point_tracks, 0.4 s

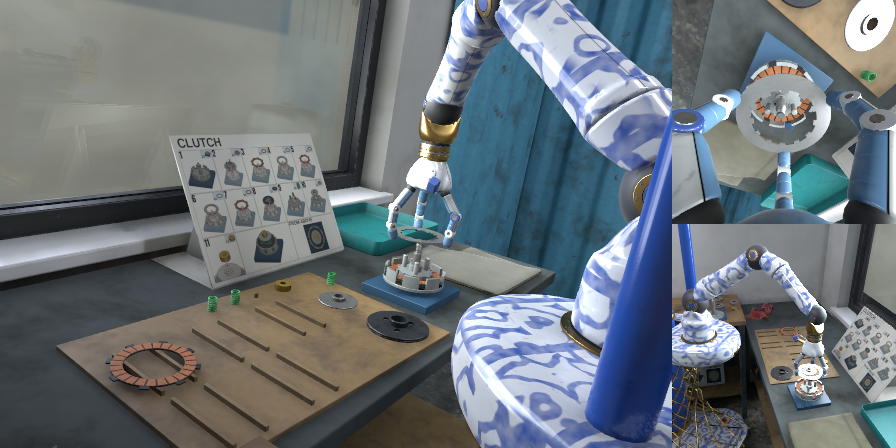R 167 17 1113, -13 95 27, -81 -26 53, 103, tips 0 -61 146, 51 30 146, -50 29 146. Base. Camera 426, 13 -96 -27
0: (429.4, 172.6, 1.081)
1: (446.7, 239.9, 1.081)
2: (392.2, 223.3, 1.146)
3: (0.000, -0.061, 0.146)
4: (0.051, 0.030, 0.146)
5: (-0.050, 0.029, 0.146)
base: (0.000, 0.000, 0.000)

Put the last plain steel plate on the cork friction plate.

0: (430.4, 178.8, 1.088)
1: (444.1, 244.5, 1.093)
2: (396.4, 229.7, 1.150)
3: (0.000, -0.052, 0.146)
4: (0.039, 0.022, 0.146)
5: (-0.038, 0.022, 0.146)
